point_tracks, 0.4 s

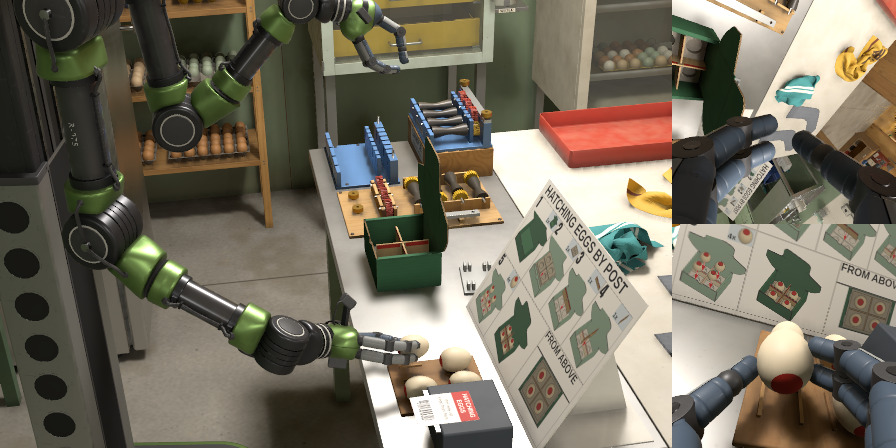R 122 214 1656, 98 11 14, 13 10 -99, 35, tips 0 -26 145, 12 26 147, -12 25 146. L 122 -324 1918, 66 71 25, 70 -70 15, 11, tips 0 15 145, 12 -14 147, -12 -14 147. Base. Camera 1051, -4 -87 -48
0: (337.1, 340.1, 1.639)
1: (402.0, 342.9, 1.684)
2: (408.5, 350.3, 1.629)
3: (0.000, -0.026, 0.145)
4: (0.012, 0.026, 0.147)
5: (-0.012, 0.025, 0.146)
10: (356.8, 15.7, 1.888)
11: (401.2, 56.1, 1.921)
12: (390.4, 66.7, 1.916)
13: (0.000, 0.015, 0.145)
14: (0.012, -0.014, 0.147)
15: (-0.012, -0.014, 0.147)
base: (0.000, 0.000, 0.000)

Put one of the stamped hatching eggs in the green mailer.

0: (347.3, 308.1, 1.654)
1: (403.8, 305.3, 1.719)
2: (413.7, 300.6, 1.684)
3: (0.000, -0.018, 0.143)
4: (0.012, 0.018, 0.145)
5: (-0.012, 0.019, 0.145)
10: (356.9, 15.8, 1.888)
11: (401.3, 56.1, 1.921)
12: (390.5, 66.8, 1.916)
13: (0.000, 0.014, 0.145)
14: (0.012, -0.013, 0.147)
15: (-0.012, -0.013, 0.147)
